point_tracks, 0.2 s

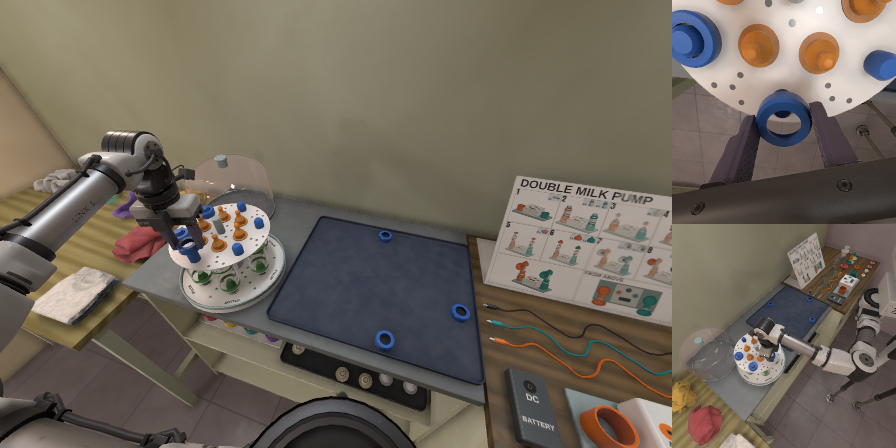R -340 44 568, 0 75 66, 100 -4 4, 46. Base. Camera 627, 0 -75 -66
0: (162.1, 199.6, 0.489)
1: (171.8, 242.8, 0.567)
2: (201.1, 241.6, 0.569)
base: (0.000, 0.000, 0.000)

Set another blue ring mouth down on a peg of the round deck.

0: (162.2, 201.3, 0.492)
1: (173.0, 243.7, 0.571)
2: (199.5, 242.7, 0.573)
